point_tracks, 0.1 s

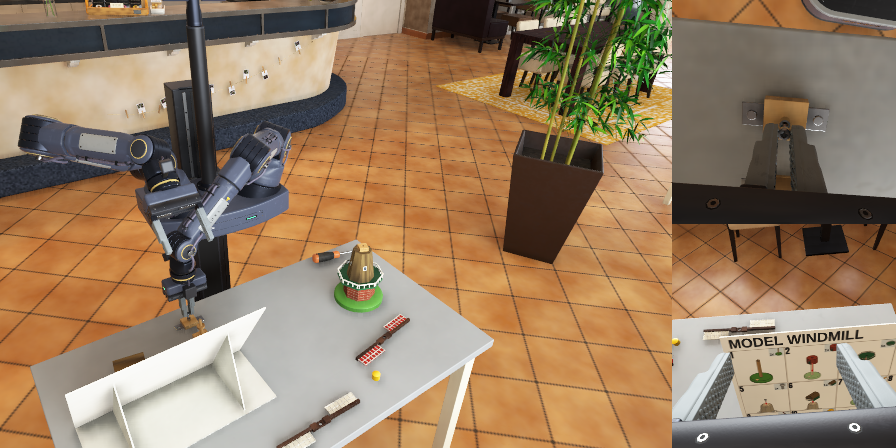R -315 38 1051, 43 89 -16, -79 28 -55, 83. L -425 249 1408, -7 85 52, 79 -27 55, 9. Base. Camera 1018, 5 -85 -52
0: (166.7, 191.5, 1.070)
1: (210.1, 233.5, 1.079)
2: (164.4, 248.0, 1.022)
10: (182.7, 276.4, 1.346)
11: (191.6, 307.9, 1.416)
12: (181.8, 311.7, 1.400)
base: (0.000, 0.000, 0.000)

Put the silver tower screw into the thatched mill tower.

10: (181.3, 266.7, 1.329)
11: (188.8, 299.6, 1.396)
12: (182.0, 302.2, 1.385)
